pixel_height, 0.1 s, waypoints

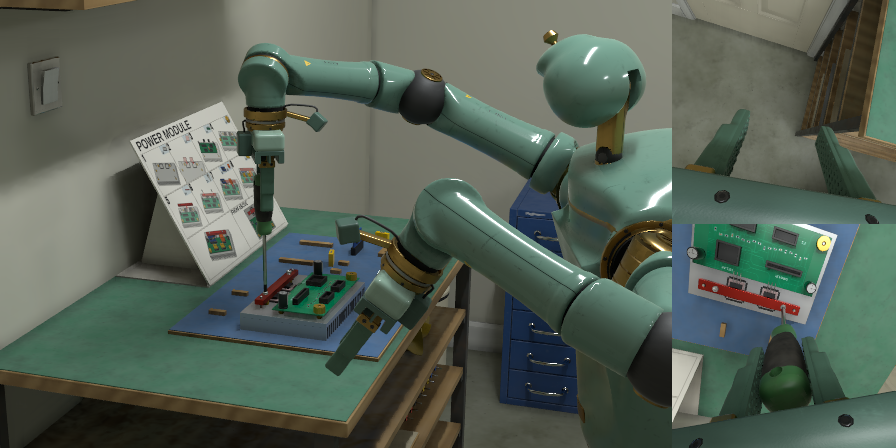R -112 484 1759, -1 100 -1, 19 -1 -98, 33. L 14 520 1220, -54 83 13, 24 1 97, 60. Camera 702, 0 29 96, 100 -1 0

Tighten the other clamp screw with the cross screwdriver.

R264191232500498500487 L344350182500500500500
